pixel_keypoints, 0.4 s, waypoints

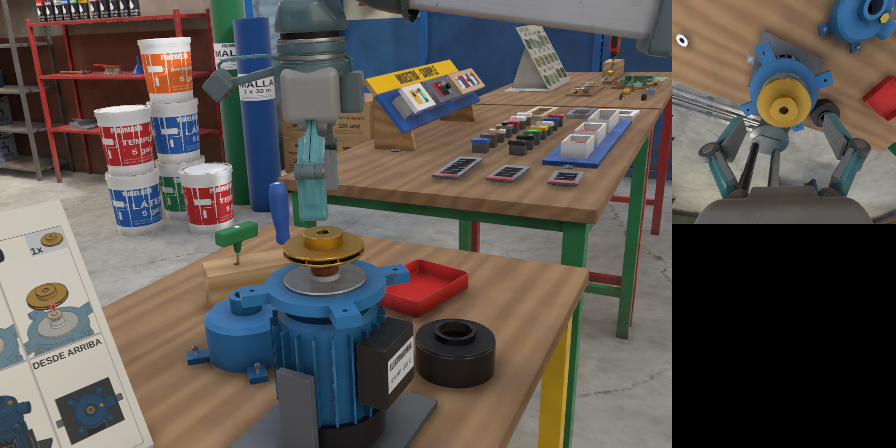R -15 -21 634, 5 95 31, 10 -32 94, 94. Base. Camera 451, -5 -95 -31

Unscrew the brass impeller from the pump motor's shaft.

R480365526 B500500500
